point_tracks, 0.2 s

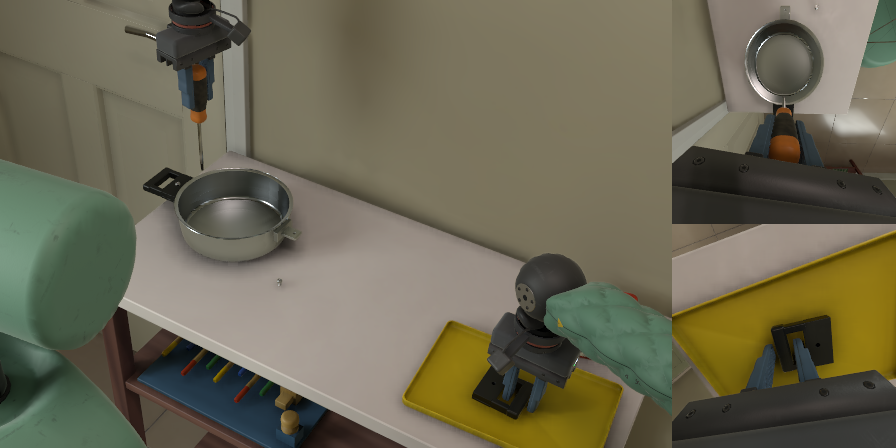R 262 243 1241, -5 78 62, -84 -37 40, 27. L -221 -204 1400, -5 78 63, -67 44 -60, 28. Base. Camera 972, 4 -78 -62
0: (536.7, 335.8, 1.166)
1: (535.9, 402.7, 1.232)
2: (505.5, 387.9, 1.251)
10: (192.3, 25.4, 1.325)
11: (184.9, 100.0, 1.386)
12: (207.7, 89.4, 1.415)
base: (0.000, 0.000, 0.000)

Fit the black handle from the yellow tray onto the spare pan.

0: (537.2, 336.1, 1.166)
1: (527.6, 398.8, 1.237)
2: (514.5, 392.4, 1.245)
10: (192.2, 25.2, 1.325)
11: (191.6, 96.7, 1.394)
12: (201.1, 92.3, 1.406)
